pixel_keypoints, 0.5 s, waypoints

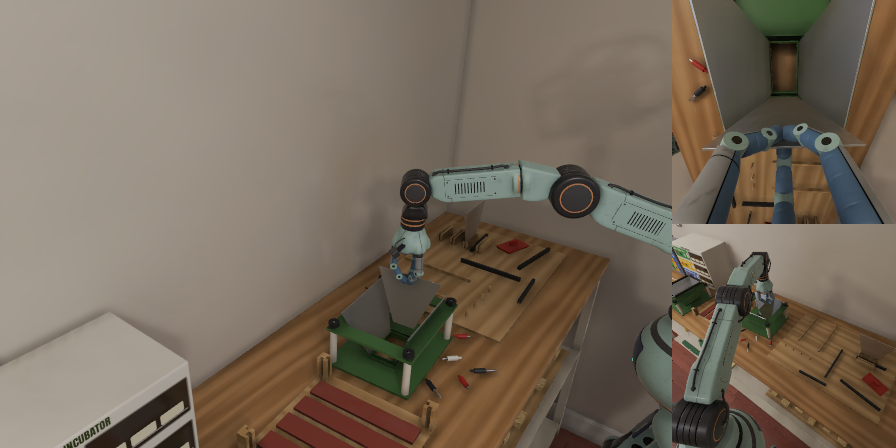R 185 140 1384, -2 90 43, -44 -40 80, 0, tips 0 -8 146, 6 2 146, -9 5 147. Base. Camera 1739, 2 -90 -44

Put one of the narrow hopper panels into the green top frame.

R574534511573598509566591513t500509495i487496493m515491491 B500500500
